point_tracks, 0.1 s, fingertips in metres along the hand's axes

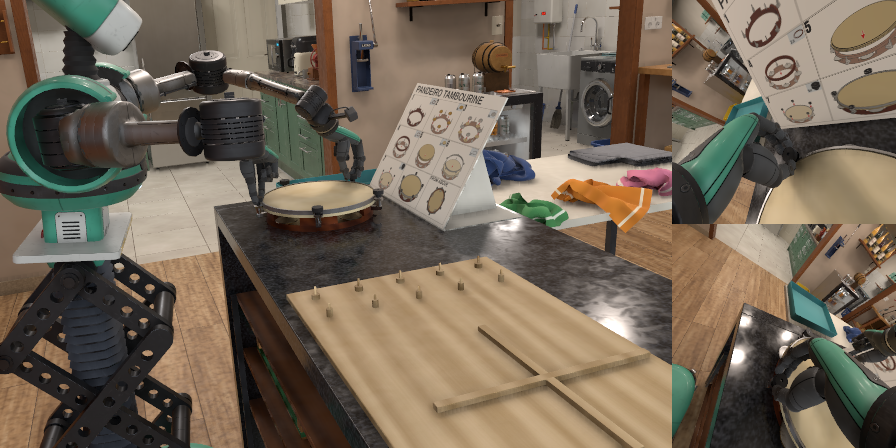R -181 -64 1486, 7 94 33, 7 -33 94, 16, tips 15 30 124, 24 60 125, 7 63 125, -10 40 60, -21 40 54. L 37 -127 1640, 8 94 33, -63 30 -71, 16, tips 16 -32 124, 24 -64 126, 6 -61 125, -10 -40 61, -21 -40 55. Base. Camera 444, -6 -95 -30
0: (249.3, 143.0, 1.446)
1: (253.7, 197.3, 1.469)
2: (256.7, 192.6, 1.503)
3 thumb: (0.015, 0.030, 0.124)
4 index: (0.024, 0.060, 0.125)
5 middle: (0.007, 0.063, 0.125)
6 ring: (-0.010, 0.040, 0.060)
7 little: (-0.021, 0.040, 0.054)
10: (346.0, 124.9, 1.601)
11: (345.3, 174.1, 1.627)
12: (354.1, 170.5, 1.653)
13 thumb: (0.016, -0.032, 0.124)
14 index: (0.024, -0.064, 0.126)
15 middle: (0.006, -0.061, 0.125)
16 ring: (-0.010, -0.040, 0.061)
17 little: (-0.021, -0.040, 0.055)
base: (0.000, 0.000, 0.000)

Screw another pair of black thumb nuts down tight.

0: (248.7, 142.9, 1.447)
1: (252.9, 196.1, 1.477)
2: (258.0, 193.4, 1.495)
3 thumb: (0.016, 0.043, 0.121)
4 index: (0.023, 0.055, 0.123)
5 middle: (0.006, 0.054, 0.122)
6 ring: (-0.010, 0.040, 0.058)
7 little: (-0.021, 0.039, 0.052)
10: (345.9, 125.3, 1.602)
11: (346.2, 173.6, 1.634)
12: (353.6, 172.0, 1.644)
13 thumb: (0.017, -0.043, 0.120)
14 index: (0.023, -0.055, 0.123)
15 middle: (0.006, -0.056, 0.122)
16 ring: (-0.010, -0.040, 0.059)
17 little: (-0.021, -0.040, 0.054)
